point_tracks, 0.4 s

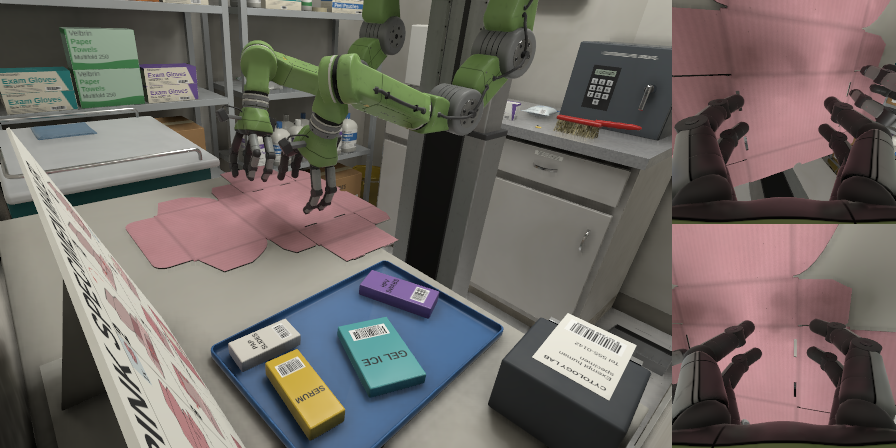R -202 -119 958, -11 98 15, -64 -19 75, 60, tips 18 -40 147, 18 36 146, -18 36 146, -18 -36 146. L -73 -73 859, -33 69 64, -56 -69 46, 89, tips 18 52 147, 18 -52 146, -18 -52 147, -18 52 147. Base. Camera 1279, 5 -89 -46
0: (253.1, 120.5, 0.941)
1: (257.3, 174.2, 0.928)
2: (241.0, 171.0, 0.988)
3: (0.018, -0.040, 0.147)
4: (0.018, 0.036, 0.146)
5: (-0.018, 0.036, 0.146)
6: (-0.018, -0.036, 0.146)
10: (317.6, 141.8, 0.782)
11: (287.4, 172.2, 0.884)
12: (314.2, 205.9, 0.834)
13: (0.018, 0.052, 0.147)
14: (0.018, -0.052, 0.146)
15: (-0.018, -0.052, 0.147)
16: (-0.018, 0.052, 0.147)
base: (0.000, 0.000, 0.000)

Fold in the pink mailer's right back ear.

0: (222.5, 119.0, 0.956)
1: (236.4, 169.4, 0.940)
2: (222.8, 171.3, 1.003)
3: (0.018, -0.037, 0.147)
4: (0.018, 0.038, 0.147)
5: (-0.018, 0.038, 0.147)
6: (-0.018, -0.038, 0.147)
10: (330.3, 139.0, 0.853)
11: (299.4, 178.7, 0.935)
12: (327.7, 202.0, 0.868)
13: (0.018, 0.053, 0.147)
14: (0.018, -0.053, 0.146)
16: (-0.018, 0.053, 0.147)
